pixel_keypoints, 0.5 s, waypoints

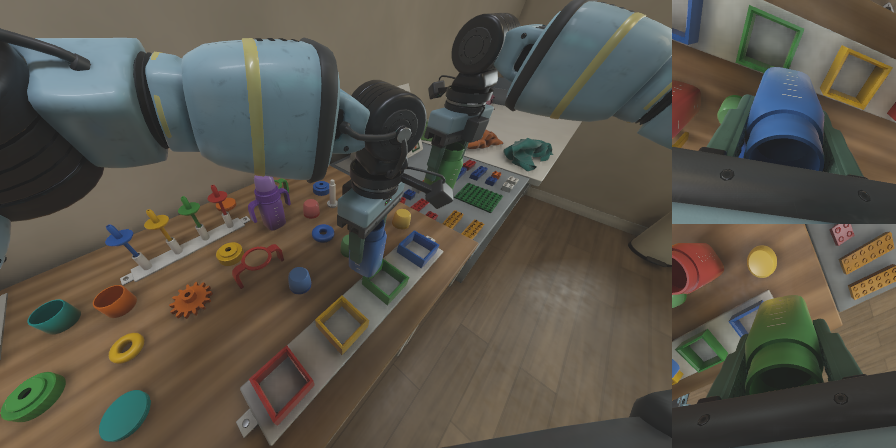R 226 -115 476, 2 73 69, 87 -35 35, 54. L 54 36 394, 1 73 68, -62 54 -57, 54. Base. Head -7 43. Camera 1290, 0 -73 -68

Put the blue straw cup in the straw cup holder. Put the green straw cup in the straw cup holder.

R625326496593424499615411494 L537443495518547500539512493 B567436438
